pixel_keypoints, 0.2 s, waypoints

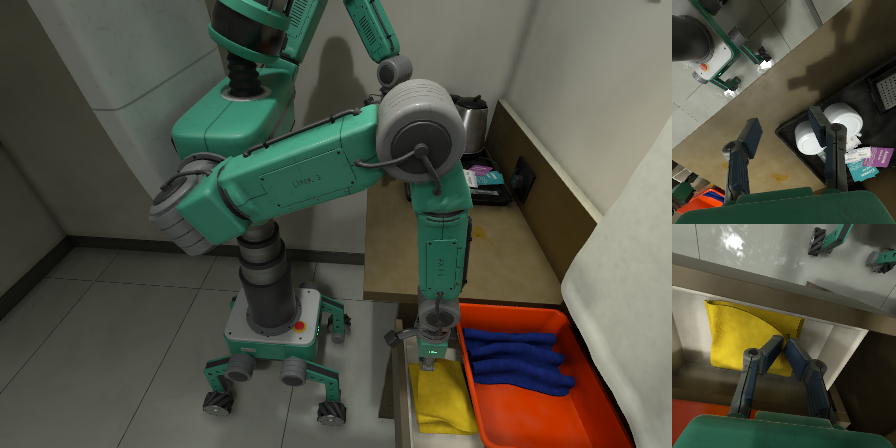R 199 311 741, 6 77 63, 9 -63 77, 5. L 160 -246 1030, 1 77 64, 49 -56 67, 58. Base. Camera 1400, -1 -77 -64

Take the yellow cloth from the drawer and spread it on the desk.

R594658497588709501586698494 L554325500555374500545389500 B500500500
